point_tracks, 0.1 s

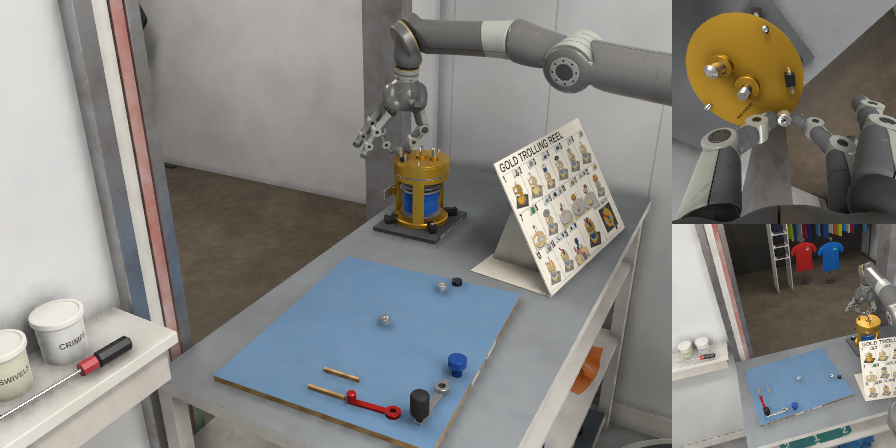R 163 -201 1669, -4 86 51, -99 5 -15, 16, tips 0 -20 175, 30 96 176, 0 19 178, -30 104 173. Base. Camera 1522, -4 -91 -41
0: (403.3, 99.3, 1.608)
1: (405.9, 144.1, 1.671)
2: (392.1, 144.5, 1.666)
3: (0.000, -0.020, 0.175)
4: (0.030, 0.096, 0.176)
5: (0.000, 0.019, 0.178)
6: (-0.030, 0.104, 0.173)
base: (0.000, 0.000, 0.000)

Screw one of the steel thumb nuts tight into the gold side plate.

0: (402.9, 99.9, 1.608)
1: (402.5, 144.7, 1.671)
2: (394.4, 144.9, 1.667)
3: (0.000, -0.016, 0.174)
4: (0.030, 0.095, 0.175)
5: (0.000, 0.011, 0.175)
6: (-0.030, 0.103, 0.173)
